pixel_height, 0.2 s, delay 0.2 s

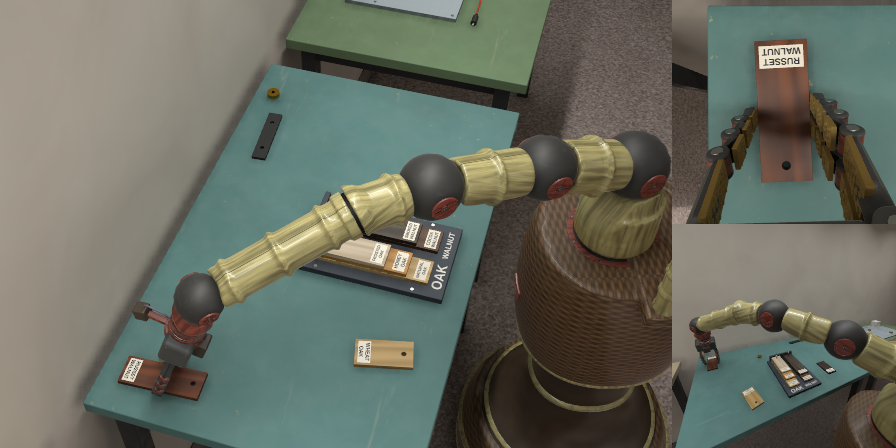R -324 1460 906, -34 94 9, 26 0 97, 56. Base. Camera 1487, -1 76 65, 100 1 0

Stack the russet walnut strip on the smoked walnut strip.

R165368036500502501491 B500500500
